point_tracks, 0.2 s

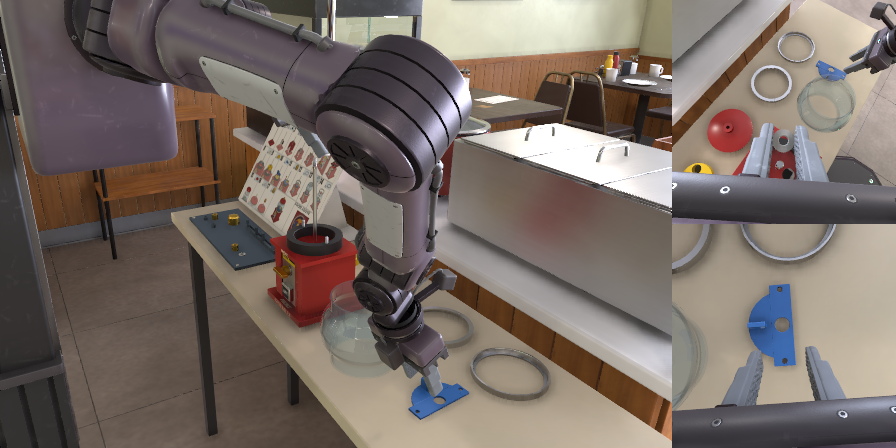R 131 232 868, 32 75 58, 58 32 -75, 41. L -21 -140 1058, 55 83 1, -49 34 -80, 20. Base. Camera 618, 1 -92 -39
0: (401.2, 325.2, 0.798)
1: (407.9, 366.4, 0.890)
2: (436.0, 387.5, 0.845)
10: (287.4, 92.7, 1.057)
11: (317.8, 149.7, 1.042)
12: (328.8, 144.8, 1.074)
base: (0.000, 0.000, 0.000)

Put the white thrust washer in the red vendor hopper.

0: (401.3, 325.4, 0.798)
1: (407.9, 366.5, 0.890)
2: (436.1, 387.7, 0.845)
10: (282.8, 92.5, 1.063)
11: (315.7, 147.9, 1.056)
12: (321.3, 145.4, 1.072)
base: (0.000, 0.000, -0.001)
